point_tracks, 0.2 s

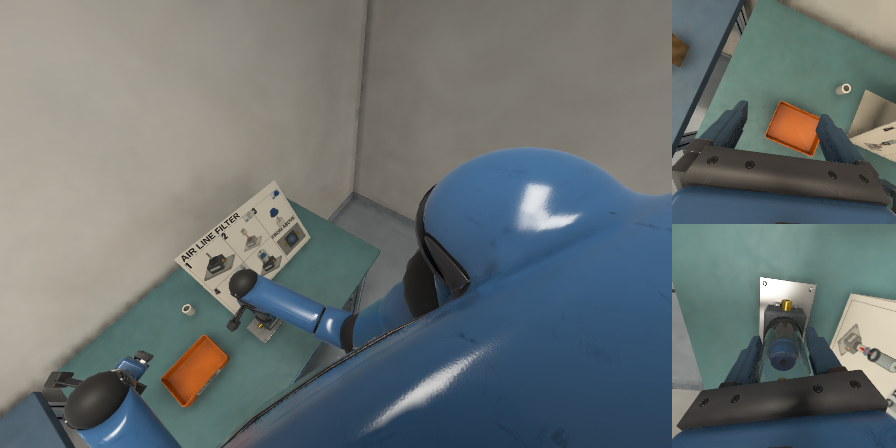R -236 289 816, 0 60 80, -96 -23 18, 58. L -483 363 573, -47 38 80, 36 -74 56, 94. Base. Camera 1763, 0 -60 -80
0: (254.0, 297.3, 0.720)
1: (274.3, 314.0, 0.809)
2: (253.0, 307.0, 0.823)
10: (114.2, 387.3, 0.477)
11: (146.6, 353.6, 0.605)
12: (105.5, 407.7, 0.542)
base: (0.000, 0.000, 0.000)

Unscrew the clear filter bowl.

0: (253.9, 297.3, 0.720)
1: (268.2, 313.0, 0.811)
2: (258.8, 307.9, 0.821)
